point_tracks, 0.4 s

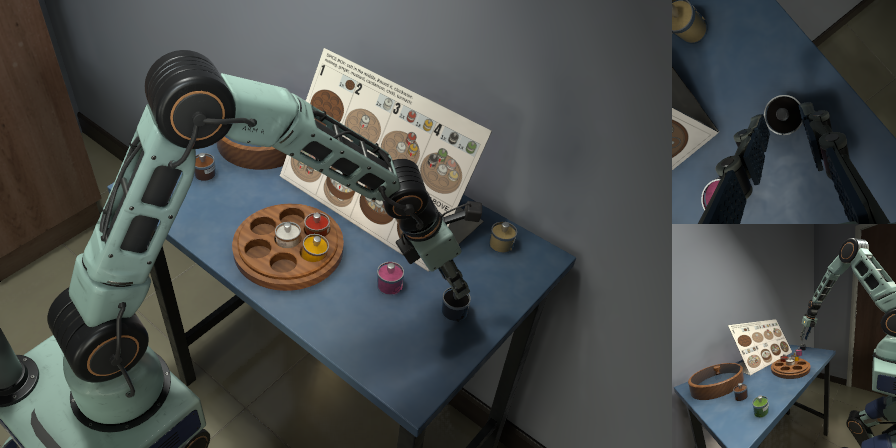R 207 96 1242, 39 53 75, 39 65 -65, 36. Base. Camera 1053, 0 -71 -71
0: (432.6, 243.2, 1.152)
1: (444.5, 266.7, 1.261)
2: (460.2, 288.8, 1.224)
base: (0.000, 0.000, 0.000)

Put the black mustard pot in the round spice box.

0: (434.8, 249.0, 1.169)
1: (446.5, 271.6, 1.278)
2: (462.1, 293.5, 1.241)
